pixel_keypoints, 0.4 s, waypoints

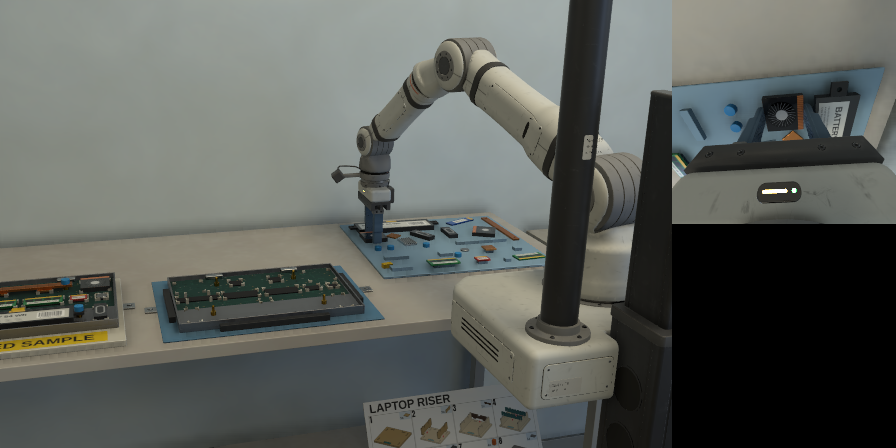R 87 24 1916, -1 96 30, -24 -29 93, 53. Base. Camera 1430, 1 -95 -30

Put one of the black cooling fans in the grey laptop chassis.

R531415475534497477527485474 B500500500
